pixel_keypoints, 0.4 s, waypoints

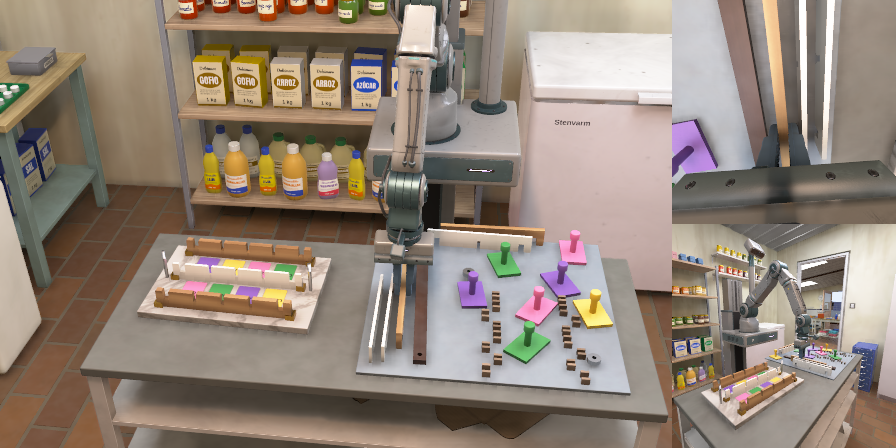R 132 126 1605, 3 84 54, -99 -4 12, 10. Base. Camera 1009, -3 -84 -54

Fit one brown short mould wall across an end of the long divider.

R567507494570583495560583494 B500500500
